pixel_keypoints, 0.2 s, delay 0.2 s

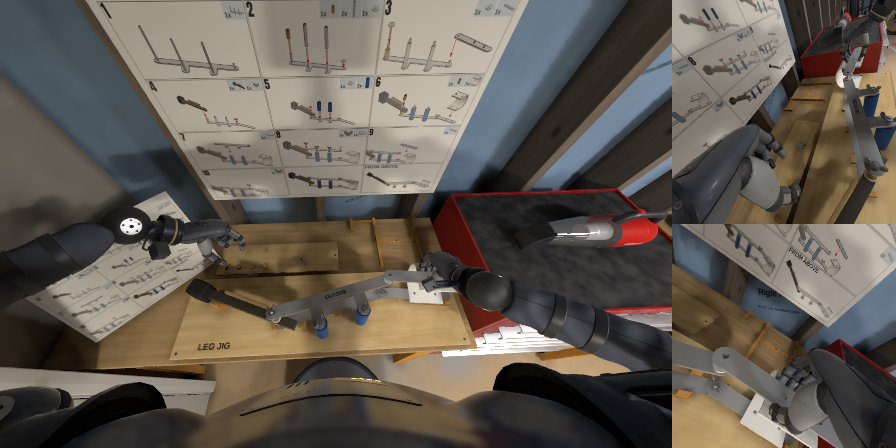R 260 151 648, -9 56 82, 0 -82 57, 29, tips 16 24 124, 21 68 126, 4 67 125, -13 67 122, -27 65 110. L -276 79 594, 21 69 69, -67 61 -41, 26, tips 15 -18 125, 15 -75 126, 6 -44 74, -10 -41 66, -21 -39 60. Base. Camera 776, 0 -59 -81

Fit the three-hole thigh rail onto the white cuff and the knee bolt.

R607551510589586515586569502t500520494i500490497m501495498r500497499l500500500 L368496500387554497404534503t500500500i500501500m500500499r500500499l500500500 B500500500
